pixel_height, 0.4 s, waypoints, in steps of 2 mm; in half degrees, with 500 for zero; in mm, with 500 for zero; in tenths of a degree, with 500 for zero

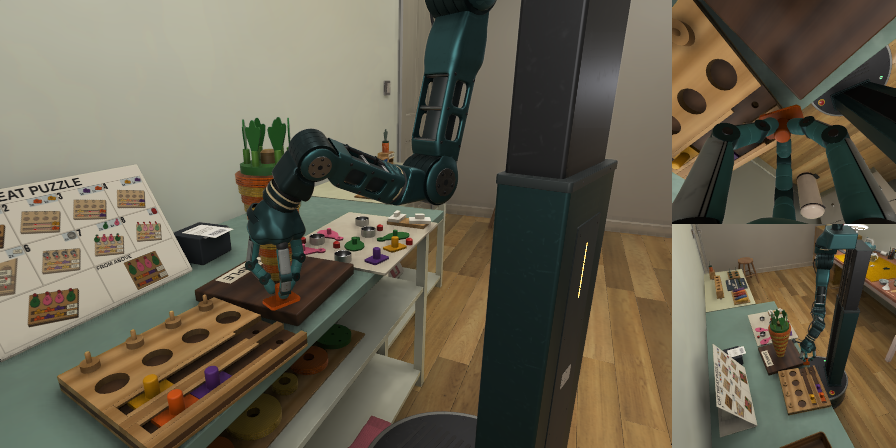R -107 325 666, 1 100 1, 98 -1 -19, 13, tips 0 -16 151, 11 7 152, -13 8 151. Base. Camera 1185, -1 30 95, 100 3 0

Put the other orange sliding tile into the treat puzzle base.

R253300419499468501487t500515492i481488487m519488487 B500500501
